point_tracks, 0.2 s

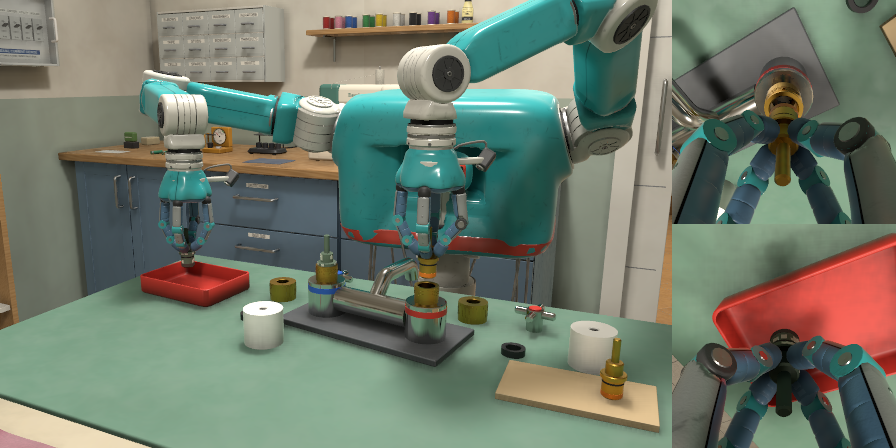R -251 33 1033, -2 98 20, -12 20 -97, 11, tips 0 -12 123, 12 0 122, 0 13 123, -13 0 123. L 118 29 783, 1 97 22, 95 7 -32, 11, tips 0 13 123, 13 0 123, 0 -12 123, -11 0 123. Base. Camera 338, 0 -97 -23
0: (183.8, 171.9, 1.009)
1: (189.4, 240.8, 1.048)
2: (182.8, 245.0, 1.018)
3: (0.000, -0.012, 0.123)
4: (0.012, 0.000, 0.122)
5: (0.000, 0.013, 0.123)
6: (-0.013, 0.000, 0.123)
10: (429.8, 151.3, 0.756)
11: (439.4, 246.3, 0.778)
12: (415.0, 244.4, 0.788)
13: (0.000, 0.013, 0.123)
14: (0.013, 0.000, 0.123)
15: (0.000, -0.012, 0.123)
16: (-0.011, 0.000, 0.123)
base: (0.000, 0.000, 0.000)

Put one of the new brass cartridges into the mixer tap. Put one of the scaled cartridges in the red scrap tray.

0: (184.3, 186.7, 1.014)
1: (188.8, 255.4, 1.048)
2: (184.5, 258.4, 1.028)
3: (0.000, 0.011, 0.108)
4: (-0.016, -0.001, 0.102)
5: (-0.001, -0.016, 0.102)
6: (0.018, -0.001, 0.100)
10: (429.9, 150.9, 0.756)
11: (435.0, 245.6, 0.779)
12: (419.4, 244.4, 0.786)
13: (0.000, -0.007, 0.110)
14: (-0.017, 0.000, 0.101)
15: (0.000, 0.019, 0.100)
16: (0.019, 0.000, 0.100)
base: (0.000, 0.000, -0.001)
